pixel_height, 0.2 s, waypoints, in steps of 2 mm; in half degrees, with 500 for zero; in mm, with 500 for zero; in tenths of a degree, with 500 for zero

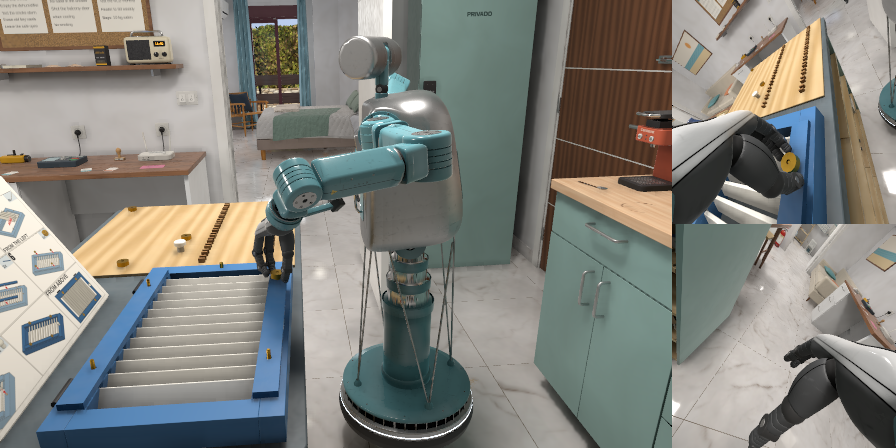R 19 545 1855, 8 100 -1, -99 8 14, 96, tips 15 -12 123, 21 106 124, 4 106 125. L -124 392 847, 1 100 -1, 66 -1 -75, 31, tips 16 -23 124, 21 -70 126, 4 -68 125. Base. Camera 1340, -1 33 94, 100 2 0

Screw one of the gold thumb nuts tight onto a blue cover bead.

R343199398 L276271474500442500502t499501500i500498500m500498500 B500500500
